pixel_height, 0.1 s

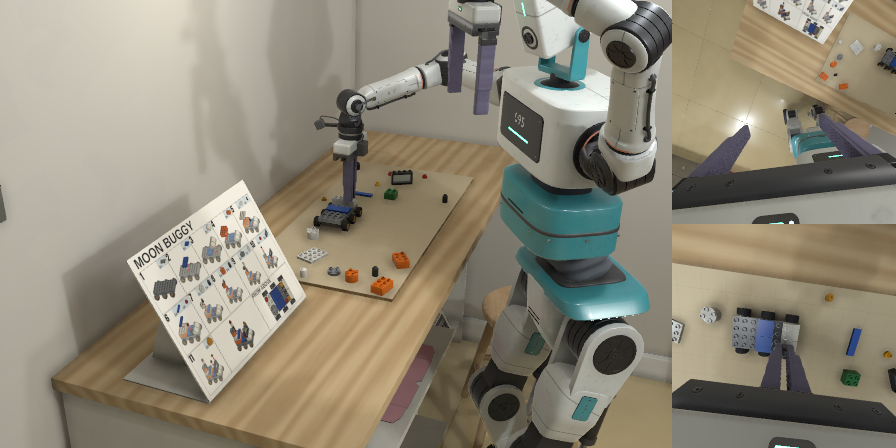R 37 851 2023, -1 100 0, 38 0 92, 9. L 231 394 1386, 0 100 0, -19 0 98, 128. Base. Camera 923, 0 42 91, 100 0 0

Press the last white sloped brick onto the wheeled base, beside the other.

R349194072500500499515 L465095530500500500500
